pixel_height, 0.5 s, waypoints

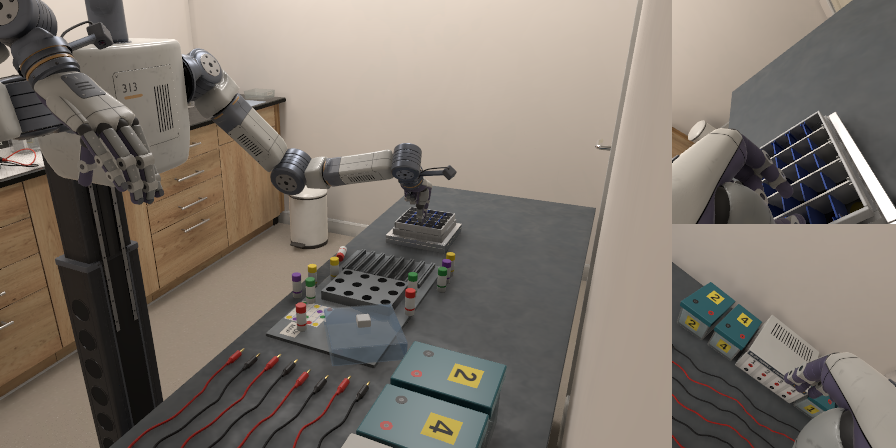R -276 210 652, 0 100 0, 89 0 -45, 96, tips 15 -12 123, 21 106 124, 4 106 125, -13 107 122, -28 104 102. L 226 549 1380, 5 100 8, -36 10 -93, 7, tips 15 -31 125, 16 -63 125, 7 -44 69, -10 -41 59, -22 -40 54. Base. Camera 632, -1 38 92, 100 1 0

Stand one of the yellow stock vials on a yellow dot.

R117182422 L441229097495566506512t500508500i499493500m499499504r500501506l500501504 B500500500
